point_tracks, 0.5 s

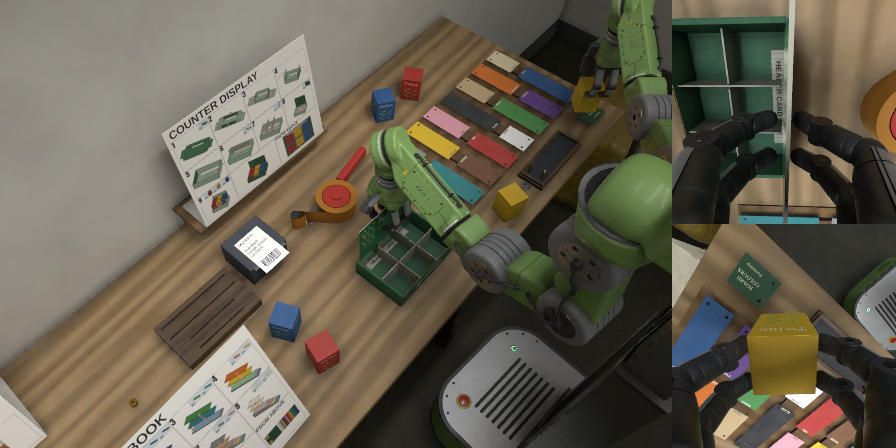R 690 -374 1546, 1 54 84, -1 84 -54, 50, tips 18 -33 146, 18 33 146, -18 33 146, -18 -33 146. L 121 -11 1377, 3 57 82, -72 -56 41, 12, tips 18 14 146, 18 -13 146, -18 -14 146, -18 14 146. Base. Camera 1272, -1 -55 -84
0: (609.4, 48.1, 1.445)
1: (588.8, 74.7, 1.565)
2: (595.0, 93.1, 1.527)
3: (0.018, -0.033, 0.146)
4: (0.018, 0.033, 0.146)
5: (-0.018, 0.033, 0.146)
6: (-0.018, -0.033, 0.146)
10: (387.7, 187.2, 1.279)
11: (380.5, 214.7, 1.384)
12: (390.5, 222.0, 1.371)
13: (0.018, 0.014, 0.146)
14: (0.018, -0.013, 0.146)
15: (-0.018, -0.014, 0.146)
16: (-0.018, 0.014, 0.146)
base: (0.000, 0.000, 0.000)

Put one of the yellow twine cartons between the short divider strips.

0: (594.8, 58.4, 1.429)
1: (576.4, 86.5, 1.545)
2: (579.6, 101.3, 1.515)
3: (0.018, -0.022, 0.144)
4: (0.018, 0.013, 0.141)
5: (-0.018, 0.013, 0.142)
6: (-0.018, -0.013, 0.141)
10: (387.8, 183.7, 1.269)
11: (378.3, 210.0, 1.377)
12: (393.0, 220.7, 1.358)
13: (0.018, 0.021, 0.146)
14: (0.018, -0.021, 0.146)
15: (-0.018, -0.021, 0.146)
16: (-0.018, 0.021, 0.146)
